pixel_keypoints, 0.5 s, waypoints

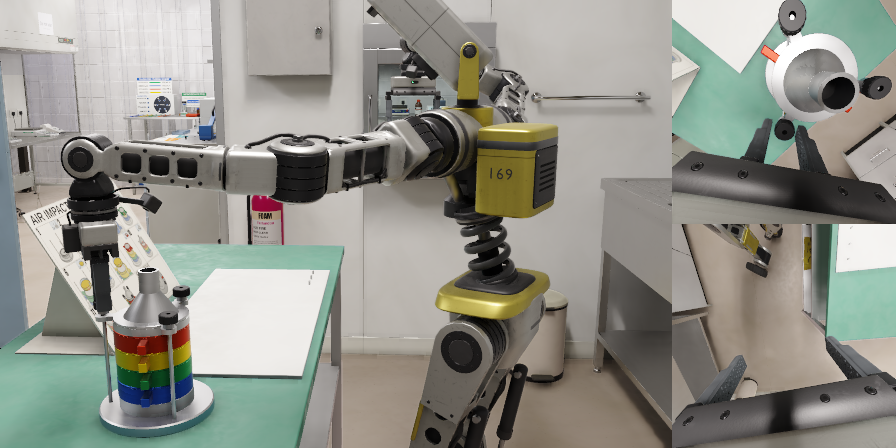R 201 -264 1803, 1 98 21, -100 2 -7, 110. L -342 109 1005, 1 98 21, 41 19 -89, 33. Base. Camera 496, -1 -98 -21

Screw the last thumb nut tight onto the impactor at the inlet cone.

L260490500285610523249610477 B500500500
